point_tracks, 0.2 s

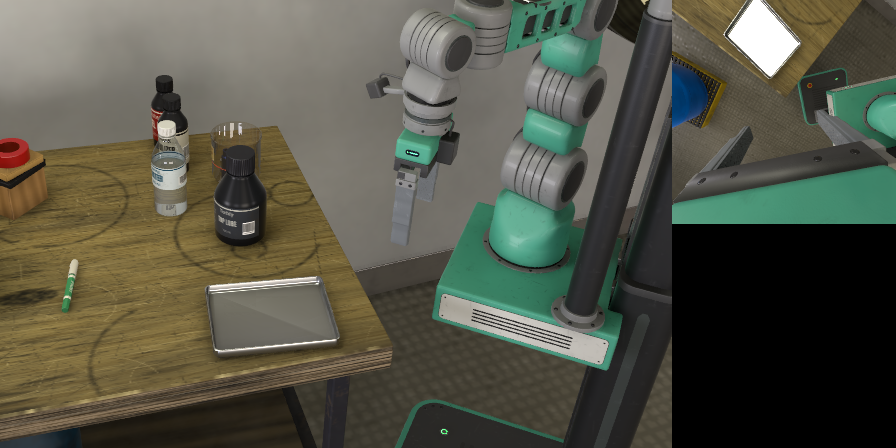R 110 -15 1302, -7 81 58, 36 -52 78, 110. Camera 1005, 6 -81 -58
0: (423.0, 139.2, 1.233)
1: (398.5, 236.3, 1.252)
2: (425.4, 189.8, 1.353)

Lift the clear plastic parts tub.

0: (406.9, 124.6, 1.246)
1: (378.9, 220.4, 1.257)
2: (405.7, 179.6, 1.363)
